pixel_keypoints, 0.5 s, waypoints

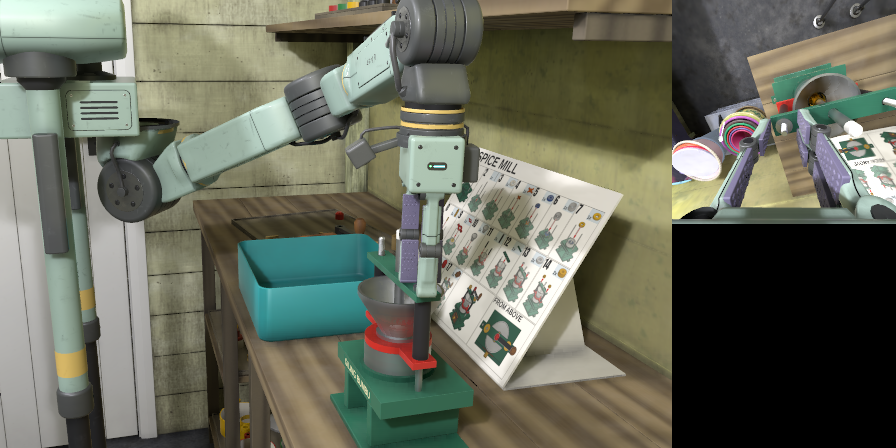R 93 51 717, -2 97 25, -3 -25 97, 33. Base. Camera 448, 1 -97 -25

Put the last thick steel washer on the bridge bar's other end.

R591305491589487491581470492 B500500500
